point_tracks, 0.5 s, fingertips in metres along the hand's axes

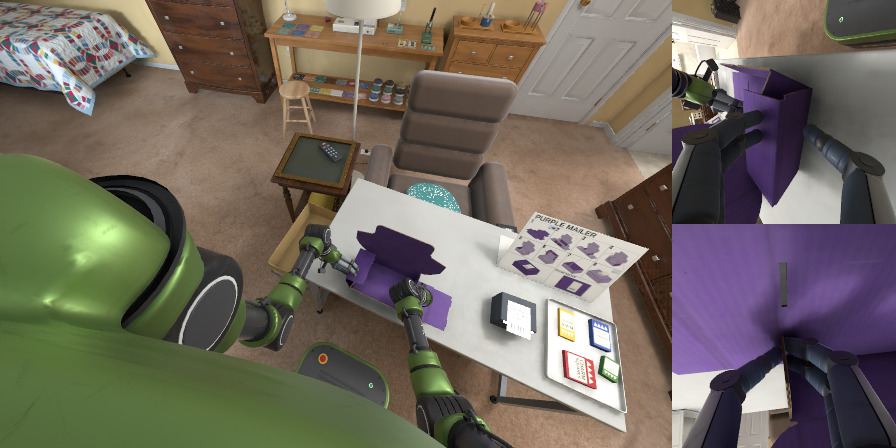R 313 265 984, 14 10 99, -91 -37 16, 0, tips 0 -8 145, 12 6 143, -12 7 146. L 55 191 979, 70 63 33, -55 19 82, 44, tips 0 30 145, 12 -31 146, -12 -30 146. Base. Camera 1713, 0 -54 -84
0: (418.6, 294.6, 0.866)
1: (415.1, 289.9, 0.982)
2: (410.3, 287.8, 0.985)
3 thumb: (0.000, -0.008, 0.145)
4 index: (0.012, 0.006, 0.143)
5 middle: (-0.012, 0.007, 0.146)
10: (327.4, 253.0, 0.940)
11: (344.2, 270.9, 1.005)
12: (353.7, 270.5, 0.953)
13 thumb: (0.000, 0.030, 0.145)
14 index: (0.012, -0.031, 0.146)
15 middle: (-0.012, -0.030, 0.146)
base: (0.000, 0.000, 0.000)

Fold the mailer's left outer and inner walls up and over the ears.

0: (418.1, 295.6, 0.871)
1: (414.6, 290.8, 0.988)
2: (409.8, 288.8, 0.991)
3 thumb: (0.000, 0.012, 0.135)
4 index: (0.012, -0.006, 0.140)
5 middle: (-0.012, -0.006, 0.139)
10: (334.4, 254.4, 0.918)
11: (346.2, 271.4, 0.999)
12: (357.6, 272.8, 0.954)
13 thumb: (0.000, 0.031, 0.146)
14 index: (0.012, -0.028, 0.147)
15 middle: (-0.012, -0.029, 0.146)
